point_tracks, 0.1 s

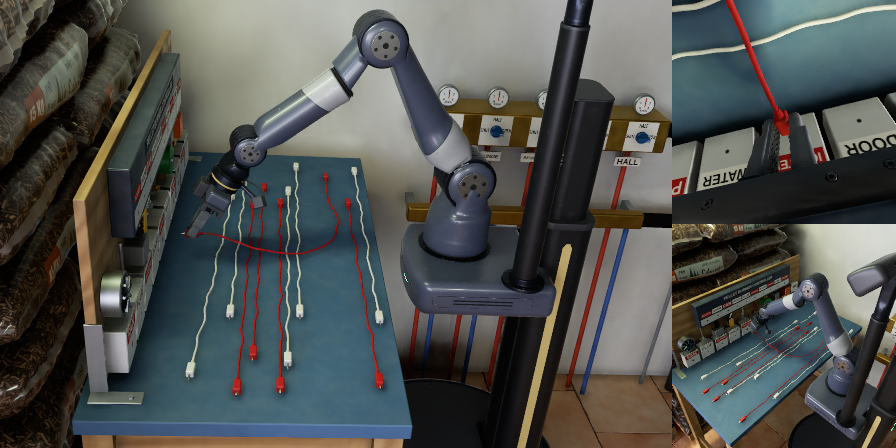R -301 11 1685, -56 76 35, 10 47 -88, 13. Base. Camera 900, 6 -88 -47
0: (221.3, 184.3, 1.643)
1: (193.0, 224.5, 1.699)
2: (192.1, 231.9, 1.671)
base: (0.000, 0.000, 0.000)

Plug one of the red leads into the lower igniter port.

0: (207.4, 190.5, 1.645)
1: (179.8, 231.2, 1.698)
2: (178.7, 235.9, 1.680)
